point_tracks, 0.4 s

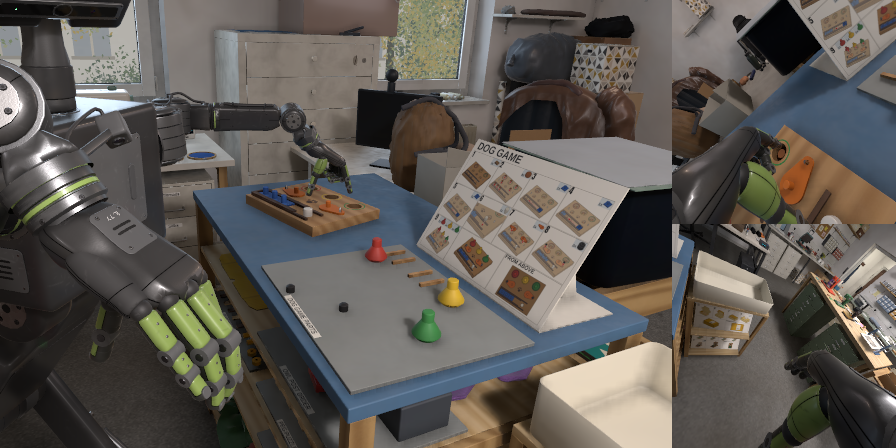R -141 113 436, -4 93 36, 97 12 -22, 96, tips 15 -12 123, 21 106 124, 4 106 125, -13 107 122, -28 104 102. L -15 -90 1438, -4 93 36, -95 8 -32, 70, tips 15 12 123, 16 -104 124, 6 -43 78, -10 -40 66, -21 -39 59. Base. Camera 526, 4 -93 -36
0: (149.5, 224.6, 0.393)
1: (100.8, 348.5, 0.449)
2: (227.8, 374.3, 0.423)
3: (0.015, -0.012, 0.123)
4: (0.021, 0.106, 0.124)
5: (0.004, 0.106, 0.125)
6: (-0.013, 0.107, 0.122)
7: (-0.028, 0.104, 0.102)
10: (331.0, 145.8, 1.396)
11: (313.3, 190.6, 1.424)
12: (345.0, 188.6, 1.452)
13: (0.015, 0.012, 0.123)
14: (0.016, -0.104, 0.124)
15: (0.006, -0.043, 0.078)
16: (-0.010, -0.040, 0.066)
17: (-0.021, -0.039, 0.059)
base: (0.000, 0.000, 0.000)

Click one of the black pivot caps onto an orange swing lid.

0: (149.7, 224.5, 0.393)
1: (100.8, 348.4, 0.449)
2: (227.8, 374.2, 0.423)
10: (331.2, 145.0, 1.392)
11: (313.9, 189.8, 1.421)
12: (344.9, 188.0, 1.448)
13: (0.015, 0.007, 0.123)
14: (0.015, -0.098, 0.124)
15: (0.006, -0.043, 0.074)
